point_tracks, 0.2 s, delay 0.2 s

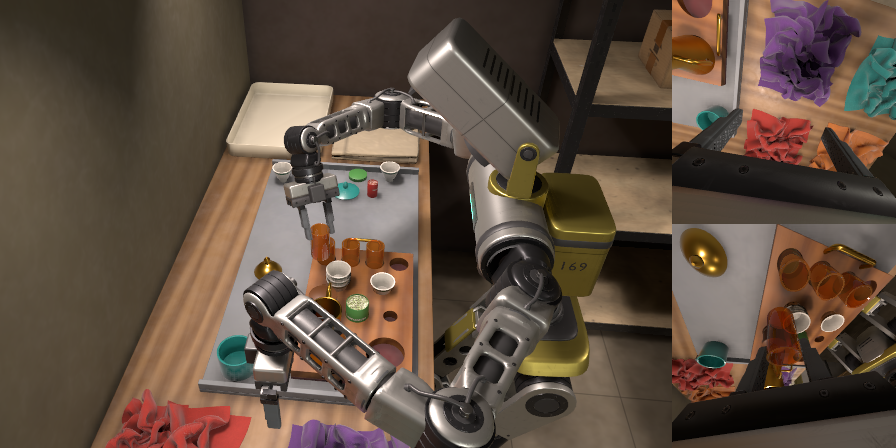R -37 16 1338, 18 94 28, 91 -26 31, 43. L -88 261 947, 0 76 65, -10 64 -76, 110. Base. Camera 1063, 0 -76 -65
0: (308.6, 178.8, 1.304)
1: (305.6, 233.9, 1.328)
2: (331.5, 226.4, 1.348)
10: (274.8, 338.7, 0.869)
11: (272.5, 423.3, 0.897)
12: (286.5, 353.5, 0.996)
base: (0.000, 0.000, 0.000)

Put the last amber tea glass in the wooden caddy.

0: (347.0, 167.9, 1.304)
1: (351.8, 222.6, 1.329)
2: (370.7, 212.4, 1.356)
10: (274.8, 338.5, 0.869)
11: (272.4, 423.2, 0.897)
12: (286.4, 353.4, 0.996)
